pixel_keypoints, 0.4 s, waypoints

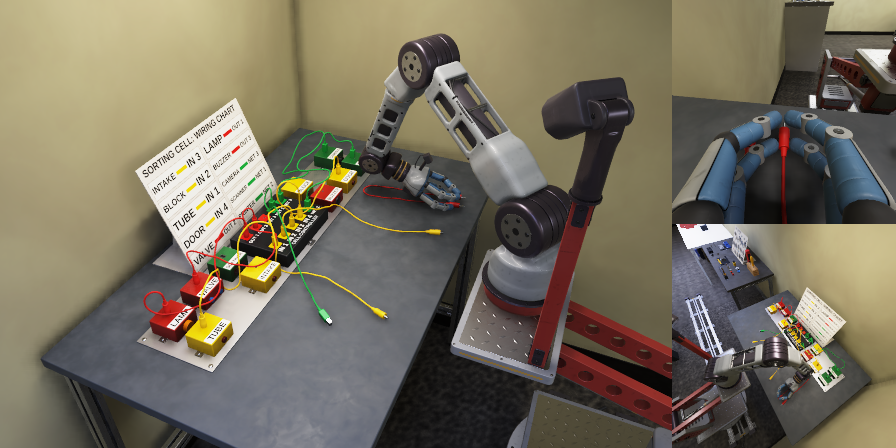R 330 -72 1597, 88 47 4, -27 58 -77, 2, tips 18 -9 146, 18 8 146, -18 13 147, -18 -14 147. Base. Camera 930, -2 -80 -60

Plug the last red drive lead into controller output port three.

R579423493616449495615457490t500500500i500502500m500496499r500507499 B500500500
